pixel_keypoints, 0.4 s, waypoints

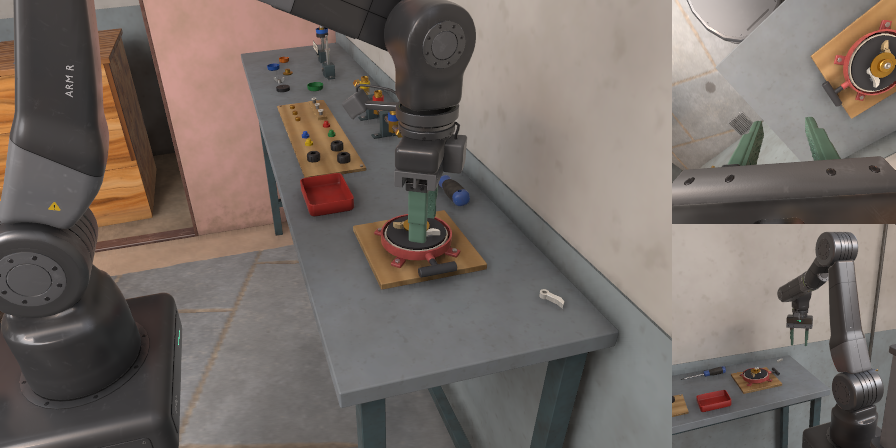R 110 -5 674, 5 85 53, 34 -51 79, 50. Base. Camera 542, -6 -84 -53

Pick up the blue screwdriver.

R594328692578455690603429664 B500500500
